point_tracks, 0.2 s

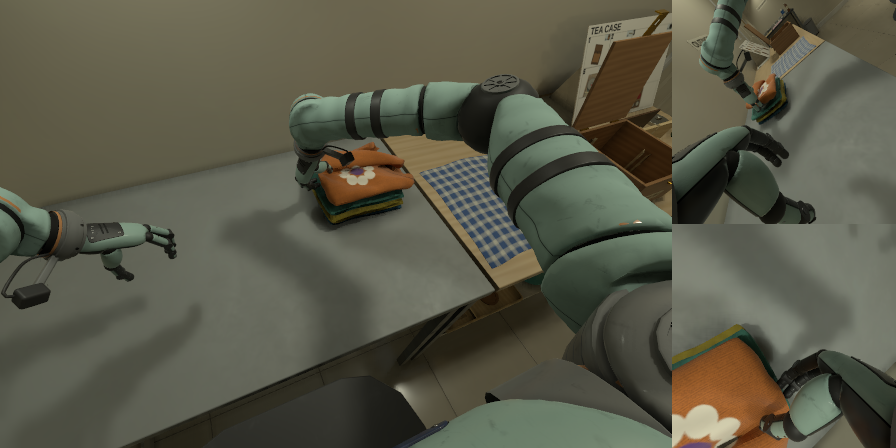R -33 -111 706, 42 0 91, -72 60 33, 31, tips 12 18 105, 18 61 105, 3 61 105. L -308 66 492, -3 60 80, -74 52 -42, 55, tips 12 -5 104, 18 -73 105, 3 -73 105. Base. Head -22 48. Camera 596, 4 -60 -80
0: (293.9, 167.7, 0.597)
1: (329.0, 168.9, 0.698)
2: (313.8, 183.0, 0.715)
3: (0.012, 0.018, 0.105)
4: (0.018, 0.061, 0.105)
5: (0.003, 0.061, 0.105)
10: (106.4, 217.9, 0.397)
11: (125.0, 276.2, 0.476)
12: (170.7, 250.0, 0.508)
13: (0.012, -0.005, 0.104)
14: (0.018, -0.073, 0.105)
15: (0.003, -0.073, 0.105)
base: (0.000, 0.000, 0.000)
head: (-0.382, 0.838)

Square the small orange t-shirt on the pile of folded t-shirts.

0: (293.5, 167.2, 0.596)
1: (329.2, 168.0, 0.696)
2: (312.9, 183.1, 0.714)
3: (0.012, 0.016, 0.105)
4: (0.018, 0.063, 0.105)
5: (0.003, 0.064, 0.105)
10: (106.7, 217.8, 0.397)
11: (125.1, 276.1, 0.476)
12: (170.9, 249.9, 0.508)
15: (0.003, -0.072, 0.105)
